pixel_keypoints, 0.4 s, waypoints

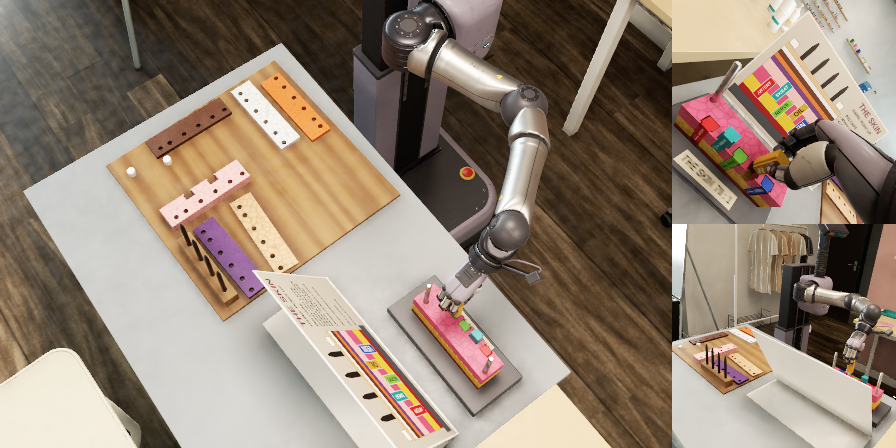R 237 154 1505, 1 47 88, -80 53 -28, 13, tips 13 28 104, 18 53 105, 3 53 105, -10 48 102. Base. Camera 1576, -2 -45 -90

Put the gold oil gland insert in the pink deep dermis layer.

R629581504625614502617623504t501511497i500494498m500496499r500500500 B500500500
